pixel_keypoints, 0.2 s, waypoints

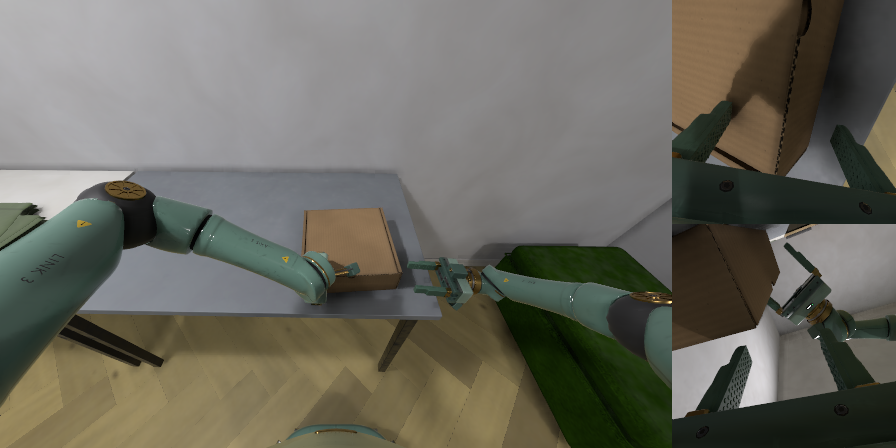R 207 136 582, -100 -9 -3, -3 64 -77, 66. L -42 150 618, 3 25 97, -3 97 -25, 96. Base. Head 0 45. Camera 618, 0 -71 -71

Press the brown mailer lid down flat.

R623582500574558500582598500 L479578504483612503485548503 B500500500 E500500
